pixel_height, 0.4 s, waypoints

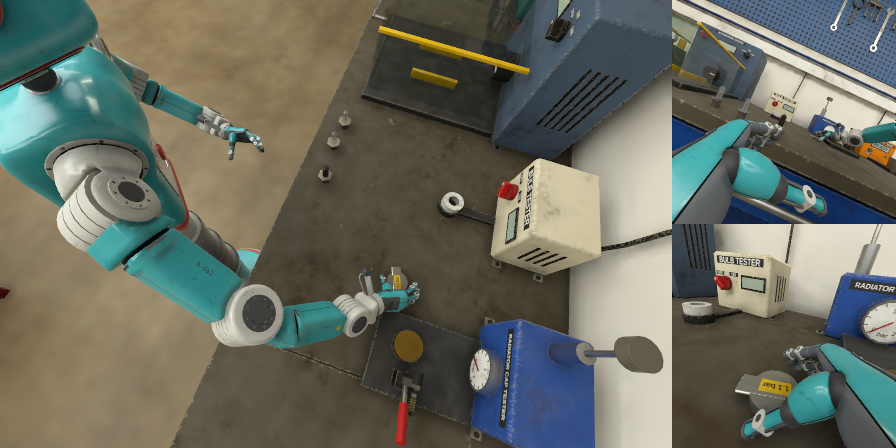R 184 657 143, 32 67 68, 95 -17 -28, 63, tips 10 -8 81, 14 69 82, 3 70 83, -8 70 80, -19 69 68. L -189 640 464, 29 3 -96, -93 26 -27, 63, tips 10 8 81, 14 -69 82, 3 -70 83, -8 -70 80, -19 -69 68. Camera 676, 6 92 39, 100 -7 0

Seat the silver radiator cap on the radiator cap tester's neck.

R396282008 L244151036500500500500
